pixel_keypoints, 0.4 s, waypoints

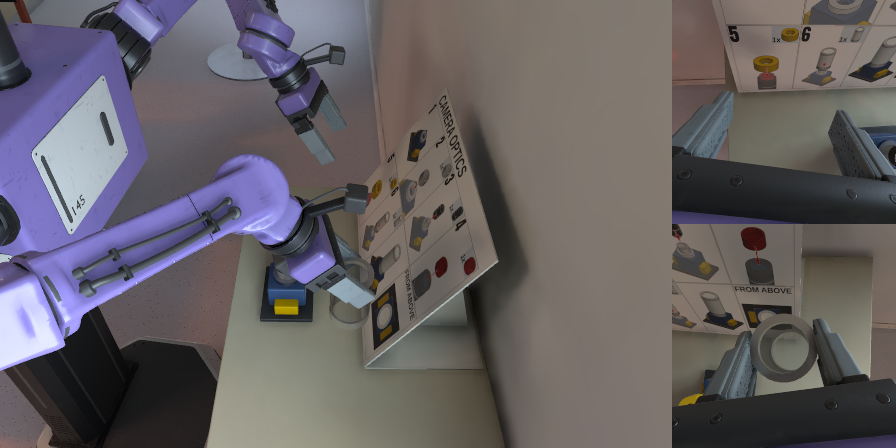R 24 70 684, 56 48 67, 23 69 -69, 55. L -8 -153 944, 50 69 53, -21 69 -70, 94. Camera 749, 3 -71 -70

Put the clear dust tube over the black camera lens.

R364432613414464605431504629 L459291500
